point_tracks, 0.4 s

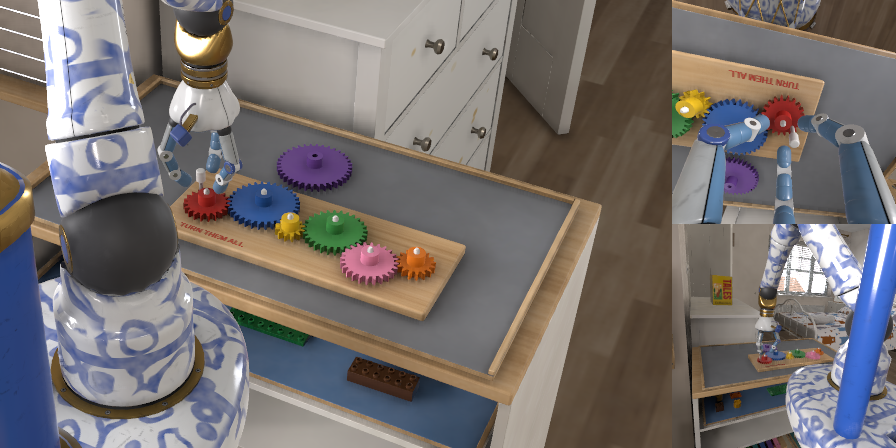R -178 -68 1529, -6 80 59, -72 -44 53, 39, tips 0 -28 147, 23 14 146, -24 14 146. Base. Camera 963, 5 -79 -61
0: (203.6, 97.0, 1.458)
1: (219.0, 182.6, 1.513)
2: (190.8, 164.6, 1.545)
3: (0.000, -0.028, 0.147)
4: (0.023, 0.014, 0.146)
5: (-0.024, 0.014, 0.146)
base: (0.000, 0.000, 0.000)

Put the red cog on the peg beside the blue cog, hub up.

0: (192.4, 52.8, 1.394)
1: (218.9, 150.1, 1.438)
2: (170.3, 120.3, 1.490)
3: (0.000, -0.049, 0.147)
4: (0.043, 0.024, 0.146)
5: (-0.042, 0.024, 0.146)
